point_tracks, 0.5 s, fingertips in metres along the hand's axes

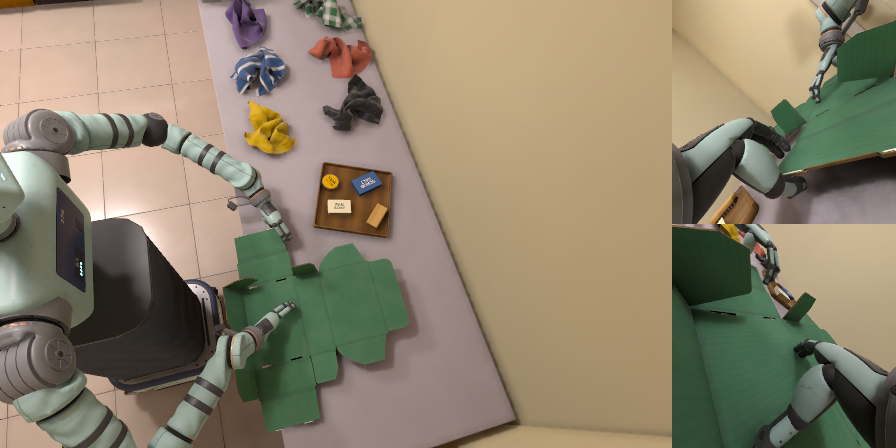R -176 278 1151, 4 28 96, 73 -67 17, 81, tips 13 -31 89, 18 110 90, 4 111 90. L -164 37 1230, 28 73 63, -61 -37 70, 37, tips 13 -14 104, 18 -64 105, 4 -63 105. Base. Camera 1180, 10 -41 -91
0: (263.6, 319.4, 1.036)
1: (258.9, 334.7, 1.143)
2: (285.8, 309.4, 1.159)
3 thumb: (0.013, -0.031, 0.089)
4 index: (0.018, 0.110, 0.090)
5 middle: (0.004, 0.111, 0.090)
10: (264.9, 205.1, 1.155)
11: (275.4, 231.7, 1.250)
12: (285.2, 239.0, 1.210)
13 thumb: (0.013, -0.014, 0.104)
14 index: (0.018, -0.064, 0.105)
15 middle: (0.004, -0.063, 0.105)
base: (0.000, 0.000, 0.000)

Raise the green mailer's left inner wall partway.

0: (263.3, 320.2, 1.041)
1: (259.2, 334.8, 1.149)
2: (285.9, 309.6, 1.164)
3 thumb: (0.013, -0.028, 0.092)
5 middle: (0.004, 0.108, 0.092)
10: (265.6, 210.7, 1.041)
11: (271.8, 234.2, 1.147)
12: (282.7, 245.6, 1.115)
13 thumb: (0.013, -0.015, 0.104)
